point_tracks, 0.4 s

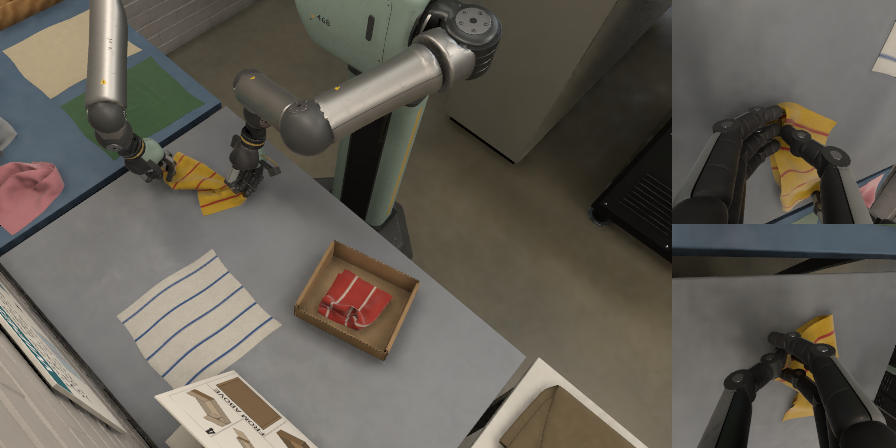R -442 -133 1396, 15 27 95, 65 -75 11, 0, tips 0 -2 145, 23 -8 143, 0 13 149, -23 -3 143. L -249 -92 1392, -33 70 64, -58 38 -72, 0, tips 0 5 143, 23 -11 147, 0 -11 148, -23 -10 146. Base. Camera 1202, 8 -50 -86
0: (139.0, 152.8, 1.281)
1: (159.5, 174.0, 1.395)
2: (164.8, 168.2, 1.397)
3: (0.000, -0.002, 0.145)
4: (0.023, -0.008, 0.143)
5: (0.000, 0.013, 0.149)
6: (-0.023, -0.003, 0.143)
10: (248.0, 150.1, 1.316)
11: (234.5, 188.3, 1.385)
12: (240.1, 185.7, 1.399)
13: (0.000, 0.005, 0.143)
14: (0.023, -0.011, 0.147)
15: (0.000, -0.011, 0.148)
16: (-0.023, -0.010, 0.146)
base: (0.000, 0.000, 0.000)

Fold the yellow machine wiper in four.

0: (138.9, 153.0, 1.281)
1: (159.4, 174.1, 1.395)
2: (164.8, 168.4, 1.397)
3: (0.000, 0.013, 0.136)
4: (0.023, -0.009, 0.143)
5: (0.000, -0.003, 0.142)
6: (-0.023, -0.004, 0.143)
10: (248.0, 150.1, 1.316)
11: (231.6, 189.6, 1.378)
12: (242.9, 184.4, 1.407)
13: (0.000, 0.024, 0.146)
14: (0.023, -0.017, 0.147)
15: (0.000, -0.018, 0.145)
16: (-0.023, -0.018, 0.147)
